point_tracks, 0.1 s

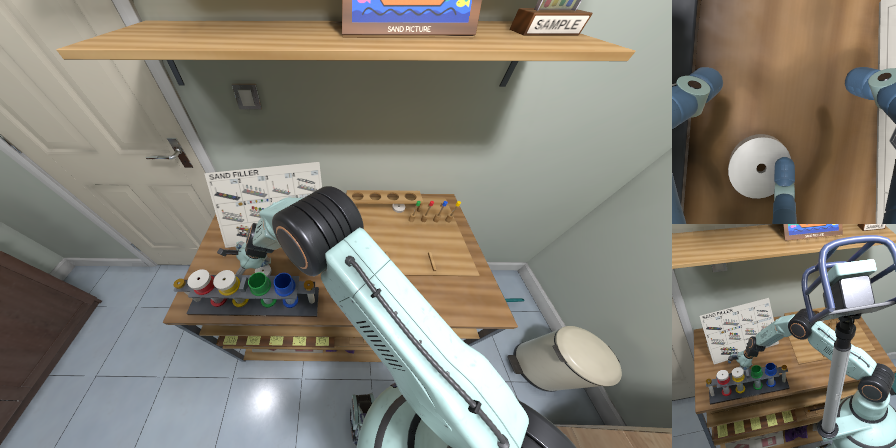R -325 145 816, -48 42 77, 34 -72 61, 93, tips 0 -55 147, 48 27 147, -46 27 146. Base. Head 0 50. Camera 768, 0 -64 -76
0: (252.2, 252.3, 0.723)
1: (236.3, 276.3, 0.781)
2: (254.3, 250.5, 0.850)
3: (0.000, -0.055, 0.147)
4: (0.048, 0.027, 0.147)
5: (-0.046, 0.027, 0.146)
base: (0.000, 0.000, 0.000)
head: (0.000, 0.871)

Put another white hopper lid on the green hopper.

0: (252.8, 252.9, 0.726)
1: (236.5, 278.1, 0.782)
2: (255.9, 250.3, 0.856)
4: (0.048, 0.028, 0.147)
5: (-0.060, 0.030, 0.145)
head: (-0.003, 0.870)
